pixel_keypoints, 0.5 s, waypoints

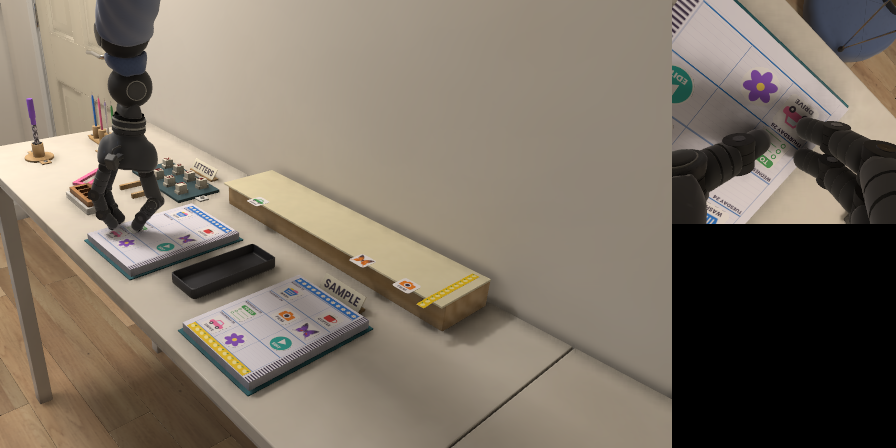R -414 -11 1190, -17 90 39, -98 -21 7, 22, tips 0 -24 177, 15 20 178, -15 20 178. Camera 530, 5 -89 -44

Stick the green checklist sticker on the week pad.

R294411503300499503283493503t500502500i500500500m500500500
